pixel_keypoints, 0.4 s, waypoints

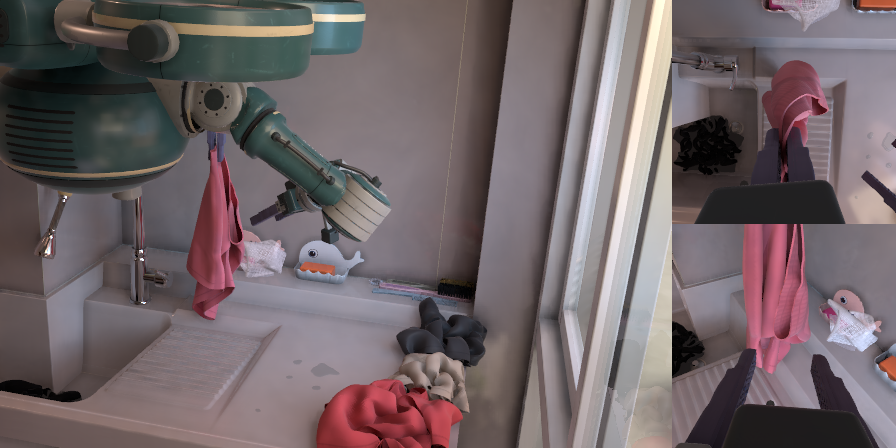R -132 -12 1474, -61 27 75, 73 -17 66, 47. L -241 -139 1521, -10 88 46, 99 15 -6, 5. Camera 734, 6 -95 -31

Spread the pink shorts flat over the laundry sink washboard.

R467462500 L389318490381397500372392499
